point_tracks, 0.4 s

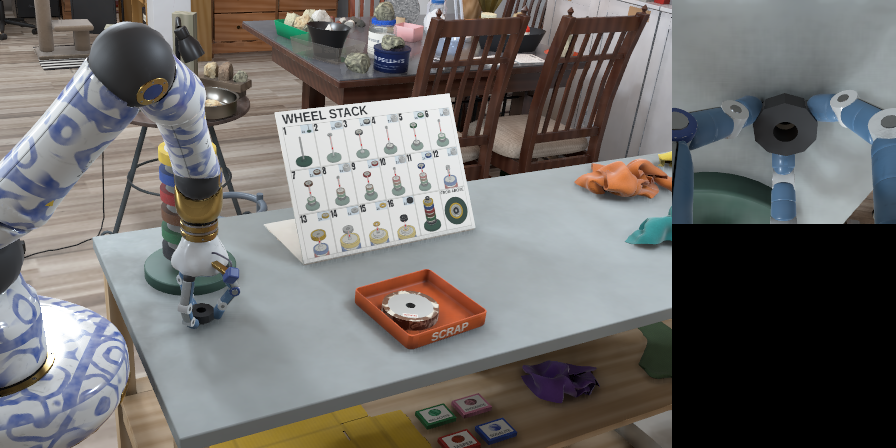R -229 150 1301, -6 90 44, -98 4 -21, 35, tips 0 -25 145, 23 13 145, -21 12 145. Base. Camera 732, 6 -90 -44
0: (198.9, 249.4, 1.249)
1: (216.5, 310.8, 1.307)
2: (183.6, 312.8, 1.296)
3: (0.000, -0.025, 0.145)
4: (0.023, 0.013, 0.145)
5: (-0.021, 0.012, 0.145)
base: (0.000, 0.000, 0.000)

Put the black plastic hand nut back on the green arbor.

0: (198.4, 228.9, 1.232)
1: (211.5, 292.3, 1.289)
2: (187.3, 293.6, 1.281)
3: (0.000, -0.004, 0.136)
4: (-0.003, -0.002, 0.131)
5: (0.004, -0.002, 0.131)
